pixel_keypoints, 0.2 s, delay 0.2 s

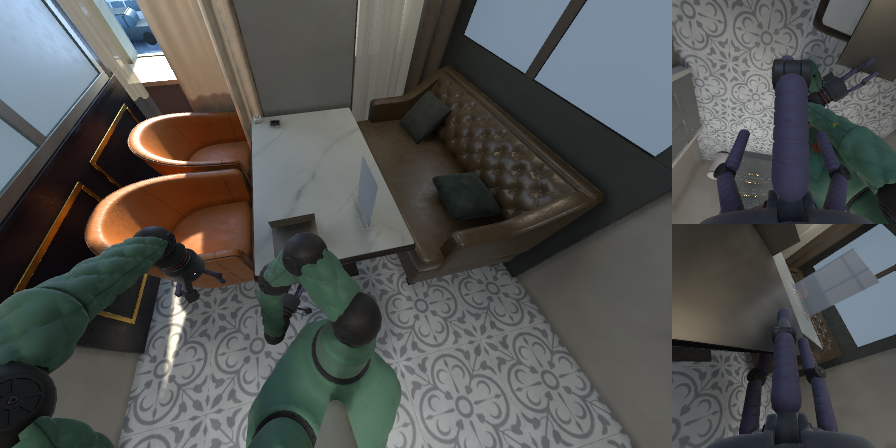R -154 241 1003, 35 -76 55, -1 -59 -81, 41. L -411 181 706, 0 57 82, 53 -70 48, 102. Camera 972, 0 -56 -83

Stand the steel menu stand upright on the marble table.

R453617500466581484465578517 L349560500385561500353608500
